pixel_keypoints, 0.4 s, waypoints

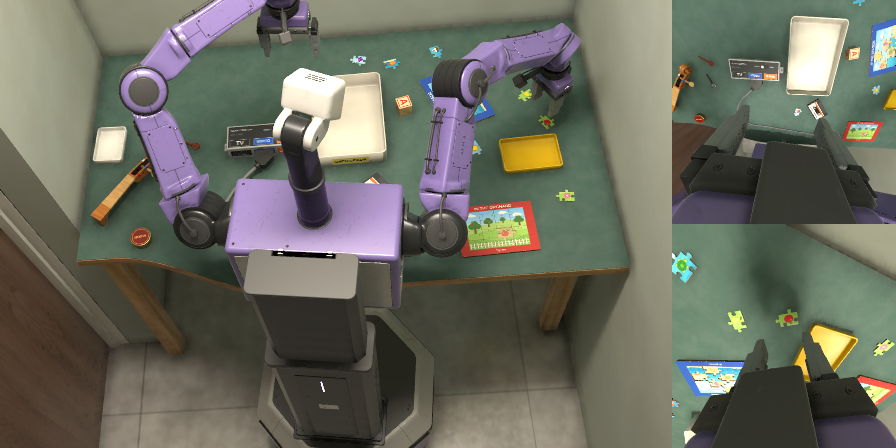R 507 -294 1982, 8 48 87, 55 71 -44, 51. L -95 -375 1757, 8 48 87, 99 4 -12, 94. Base. Camera 2469, -8 -48 -87

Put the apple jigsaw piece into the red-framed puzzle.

R715299532699329530717357530 L447179500 B500500500
